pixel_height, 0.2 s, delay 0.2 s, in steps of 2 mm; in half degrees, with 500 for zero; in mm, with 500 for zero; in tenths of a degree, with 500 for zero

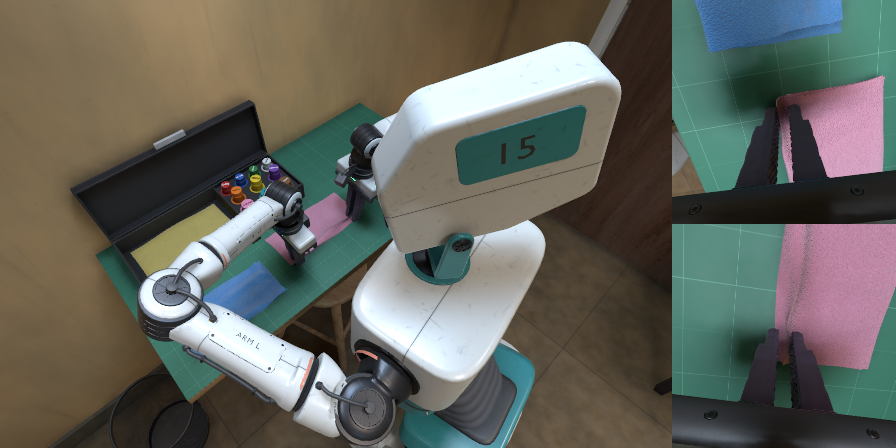R 32 852 696, -11 99 0, -67 -7 74, 13. L -112 852 556, 1 99 11, -67 -8 74, 12. Base. Camera 1646, -1 79 61, 100 2 0

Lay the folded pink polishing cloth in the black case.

R351213397502500502495 L296256397502500502495 B500500500
